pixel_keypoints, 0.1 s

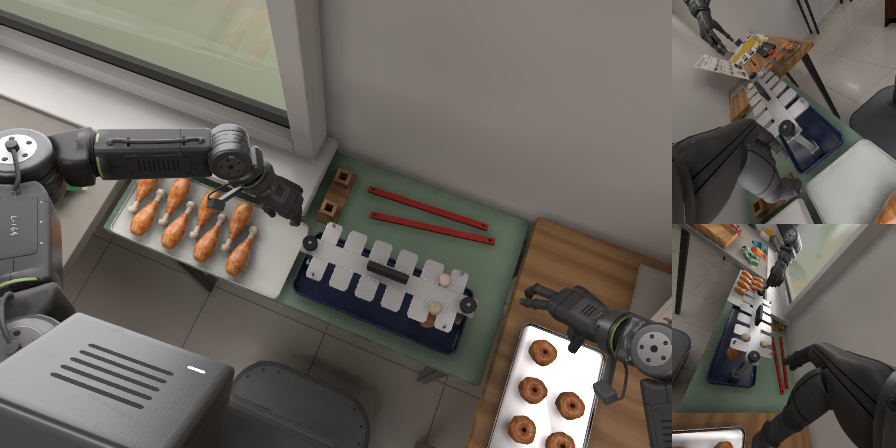R 337 156 797, 1 35 94, -61 -74 29, 81, tips 13 -11 103, 20 88 105, 5 90 105, -9 34 55, -18 33 50. L -102 -11 968, -9 31 95, -92 -40 4, 18, tips 13 -18 105, 13 -60 105, 6 -36 62, -8 -33 56, -17 -33 50. Base. Camera 1839, -2 -35 -93

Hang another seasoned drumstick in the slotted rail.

R745623501t500500500i501501499m500500500r500500500l501500499 L429466567419488558438501560t500500500i500500500m500500500r500500500l500500500 B500500500
